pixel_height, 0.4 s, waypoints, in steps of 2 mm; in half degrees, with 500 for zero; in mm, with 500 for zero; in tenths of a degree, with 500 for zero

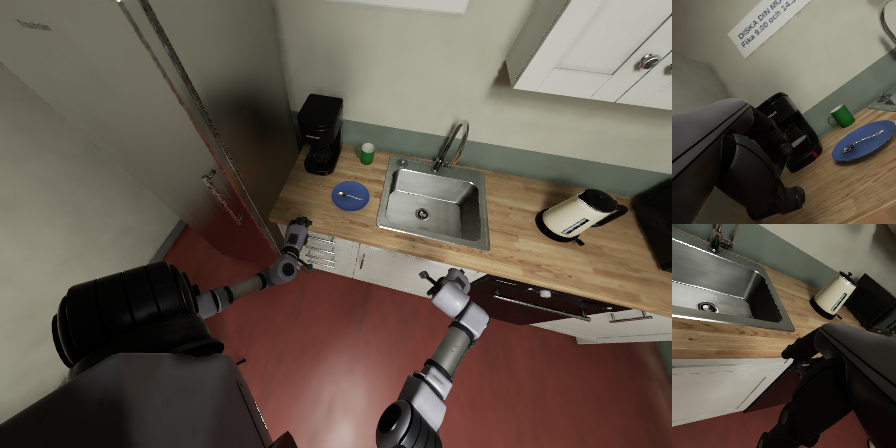R 378 797 221, 2 99 10, 81 -7 58, 96, tips 15 -12 123, 26 105 124, 5 106 125, -16 106 122, -40 102 103. L -116 801 439, 16 74 66, -16 68 -72, 36, tips 15 -21 124, 23 -72 126, 5 -72 125, -13 -72 122, -34 -73 109. Base. Camera 1868, 0 86 50, 100 0 0

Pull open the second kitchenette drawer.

R430289484 L309240481501502501499t500500500i500500500m500500500r500499500l500500500 B500500500
